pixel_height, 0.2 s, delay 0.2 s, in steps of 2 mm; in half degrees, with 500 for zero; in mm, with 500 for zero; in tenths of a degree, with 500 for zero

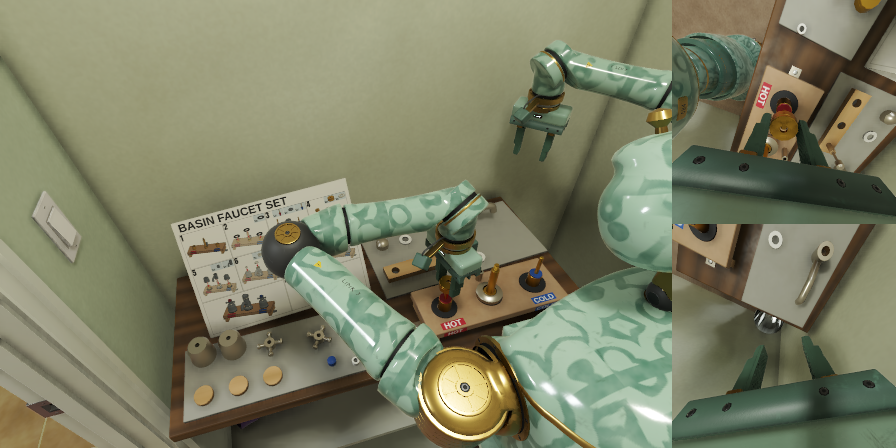R 400 595 805, 0 100 0, -80 0 59, 49. L 158 685 506, 0 100 -1, -41 0 91, 36. Base. Camera 1675, -7 70 71, 99 10 0

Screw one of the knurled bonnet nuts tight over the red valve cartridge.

R529151540 L446283493500500500489 B500500500
